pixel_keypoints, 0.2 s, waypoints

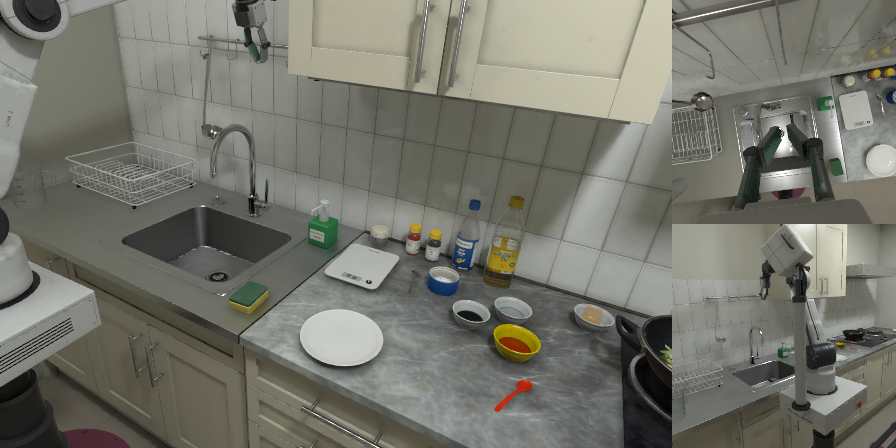R -226 -496 1299, 11 73 68, 86 27 -43, 11. Base. Camera 1571, 6 -90 -44

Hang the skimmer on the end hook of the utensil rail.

R398222458401286460414289453 B500500500
